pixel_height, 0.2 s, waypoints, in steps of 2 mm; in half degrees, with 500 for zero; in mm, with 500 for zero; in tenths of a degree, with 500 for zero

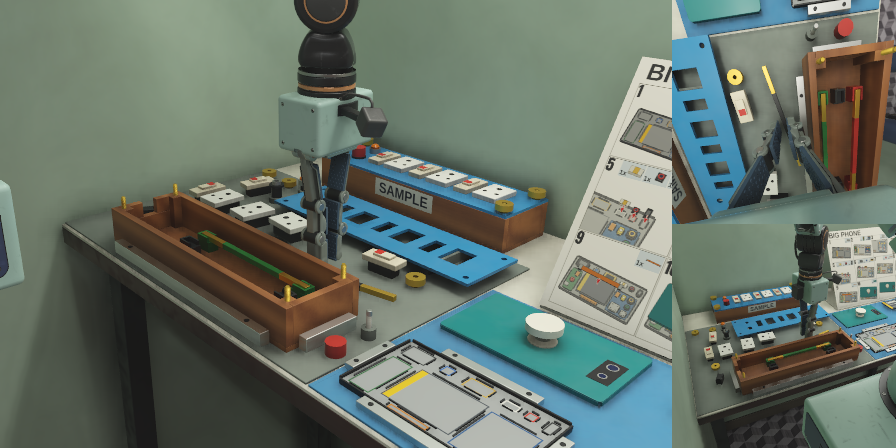R -6 355 789, 0 100 -1, -63 0 -78, 13. Base. Camera 1200, 1 38 92, 100 -2 0

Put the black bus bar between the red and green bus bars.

R323256415500493500500 B500500500
